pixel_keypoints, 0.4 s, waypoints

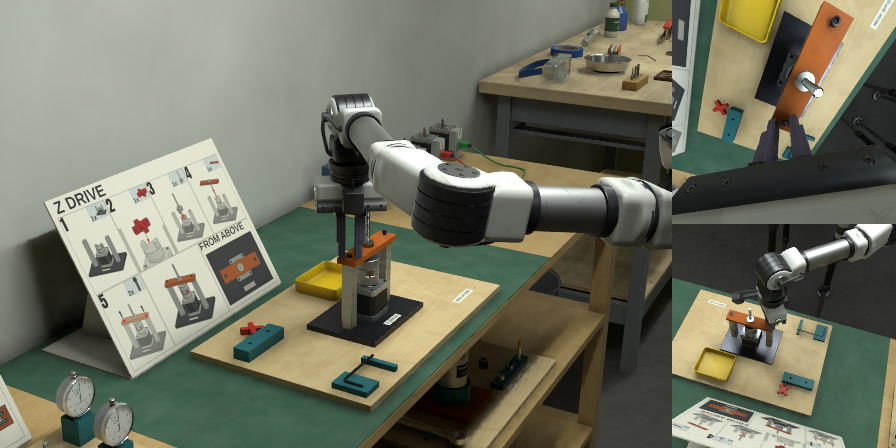R 22 42 1601, 0 93 36, 99 -4 10, 16. Base. Camera 761, 0 -94 -35

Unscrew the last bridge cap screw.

R513432500506533509520541491 B500500500
